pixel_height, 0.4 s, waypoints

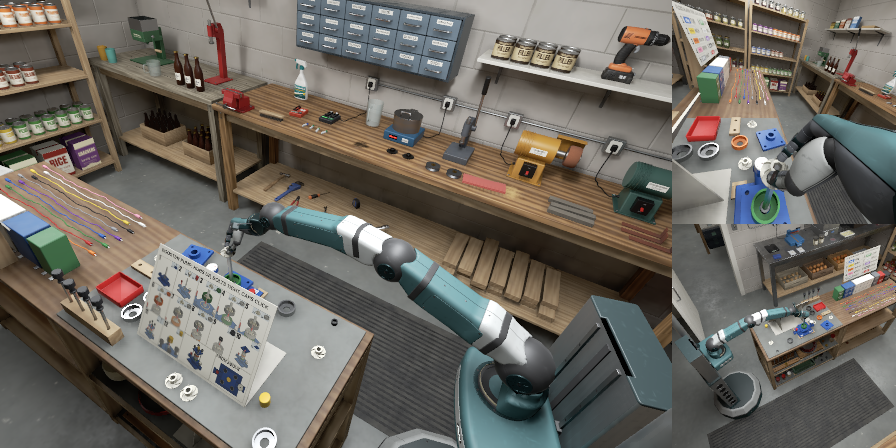R -264 767 834, -43 88 -20, -43 0 90, 8, tips 15 30 124, 15 61 126, 7 45 63. Base. Camera 1008, 6 61 79, 100 -9 0

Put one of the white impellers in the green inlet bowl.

R229257196500500500492t501509498i501492498m500499501 B500500500
